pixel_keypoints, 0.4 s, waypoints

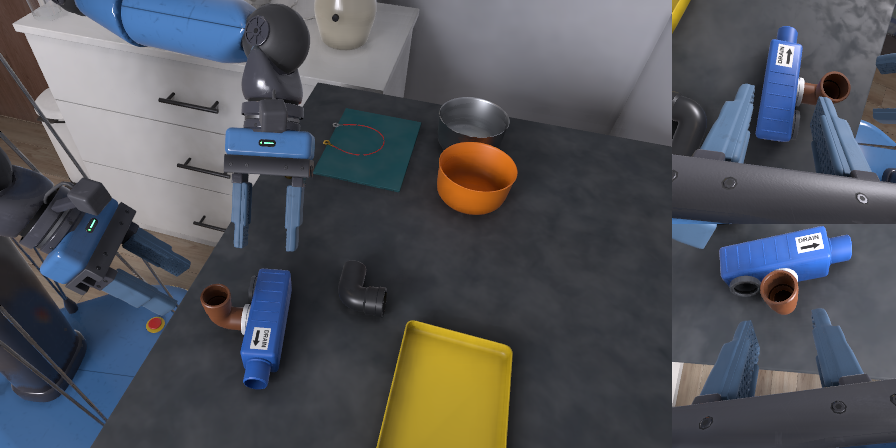R -193 69 574, 69 53 49, -8 73 -68, 45. L -80 16 576, -6 99 10, -100 -7 4, 48. Camera 558, 2 -68 -73

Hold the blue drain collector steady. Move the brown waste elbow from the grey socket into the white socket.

R208461437321515467296604439 L435309475395465488469472487
